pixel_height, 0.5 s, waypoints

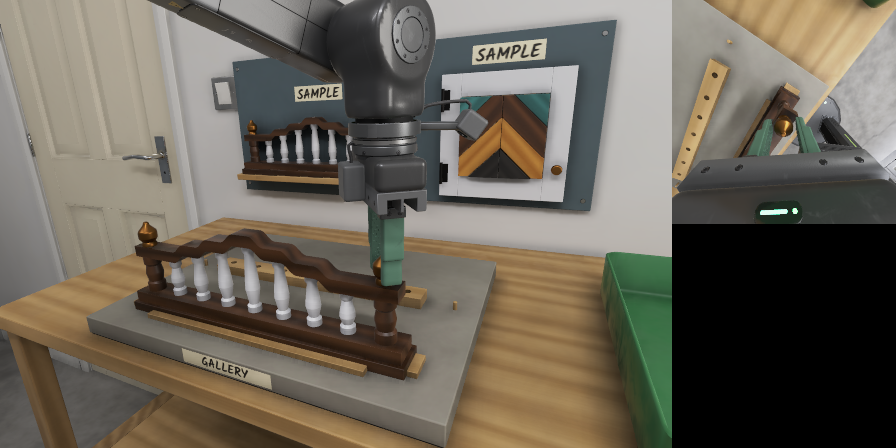R 44 175 407, -1 100 0, 17 0 -98, 33. Camera 327, -1 30 96, 100 5 0

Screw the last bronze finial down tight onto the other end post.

R384264152500378500500
